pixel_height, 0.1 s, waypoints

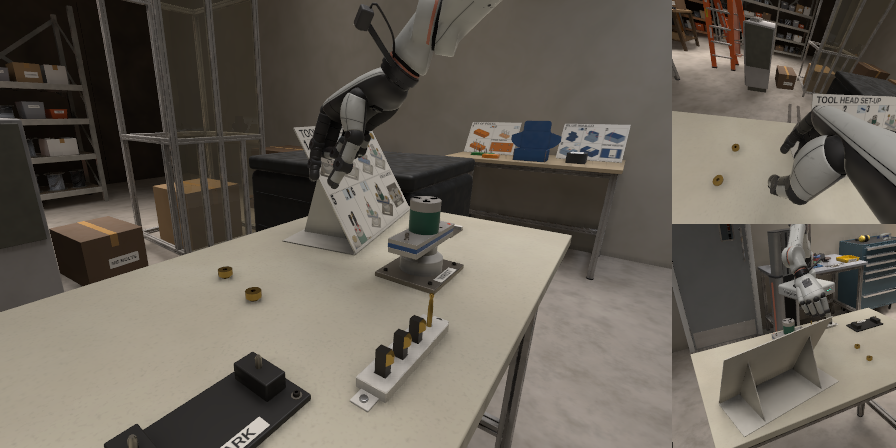R -19 103 630, -32 93 -19, -52 0 86, 27, tips 21 32 177, 22 100 179, 9 62 106, -14 57 94, -30 56 84. Base. Camera 296, 0 30 95, 100 0 0

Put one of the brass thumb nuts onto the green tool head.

R291183174506496493489t500506499i500493498m500500498r500501499l500501499 B500501500
